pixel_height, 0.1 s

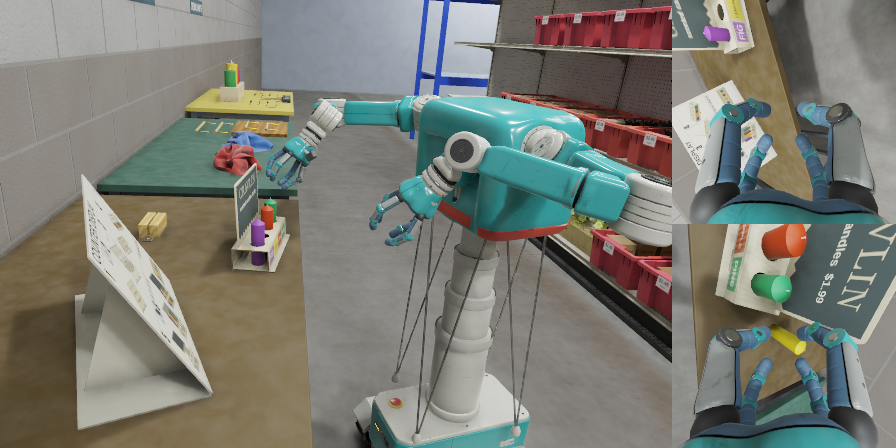R -139 371 1332, -58 79 -21, -77 -44 46, 43, tips 0 -28 123, 28 0 123, 0 28 123, -29 0 123. L 114 343 913, -60 78 19, 73 44 53, 44, tips 0 29 123, 28 0 123, 0 -28 123, -29 0 123. Base. Camera 523, 2 35 94, 100 -5 0

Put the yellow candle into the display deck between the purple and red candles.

R268176149499499502501i500500500m500500500r500500500 L384228181500500500499t500499499i500500500m500500500r500500499 B500500500
